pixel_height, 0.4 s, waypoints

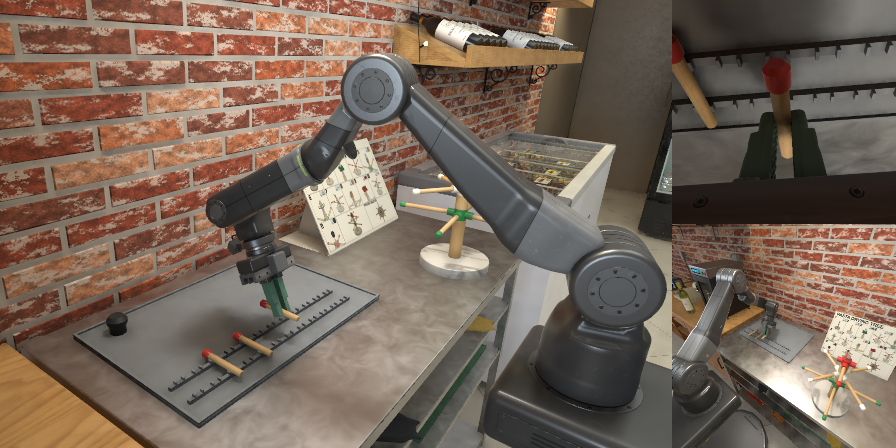R -87 509 859, 34 91 -25, 59 0 81, 11. Base. Camera 577, 2 35 94, 100 -5 0

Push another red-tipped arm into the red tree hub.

R320260133496492491489 B500500500
